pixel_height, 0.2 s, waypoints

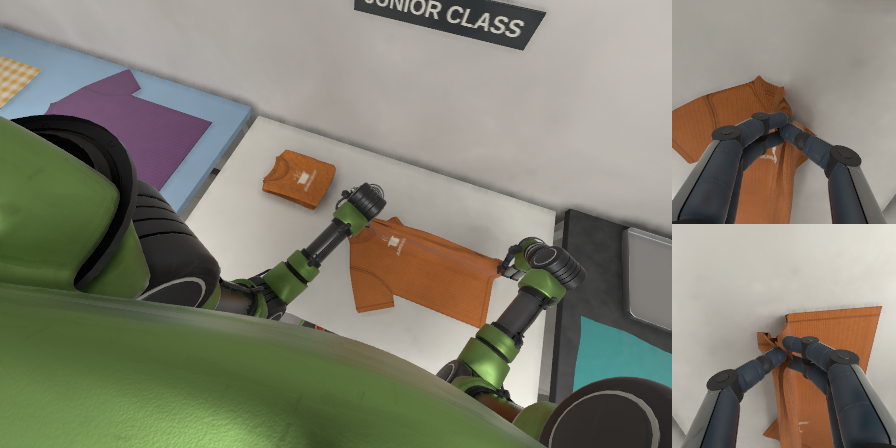R 505 820 229, 0 100 0, -37 0 -93, 0, tips 0 -6 142, 12 7 144, -12 7 144. L 98 820 390, 0 100 0, 37 0 93, 0, tips 0 5 141, 12 -5 144, -12 -6 144. Base. Camera 930, 0 91 41, 100 0 0

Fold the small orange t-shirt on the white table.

R507270131500500500500t500520488i500483491m500481491 L364220131500500500500t500480488i500516492m500518491 B500500500
